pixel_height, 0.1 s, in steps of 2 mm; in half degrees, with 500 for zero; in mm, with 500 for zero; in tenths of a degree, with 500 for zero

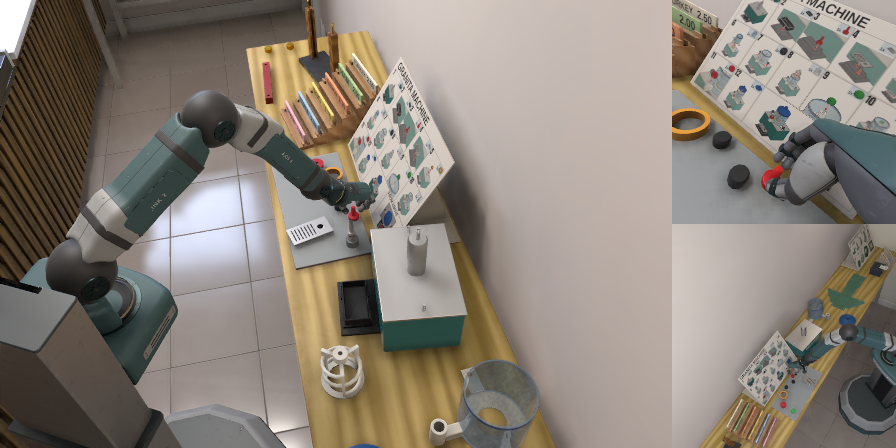R -18 1107 1068, -10 96 26, 93 0 36, 23, tips 15 28 124, 24 66 126, 6 66 125. Base. Camera 1954, -4 74 67, 100 6 0

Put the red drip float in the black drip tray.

R352208422500500500501t500499500i500499500m500500501 B500500500
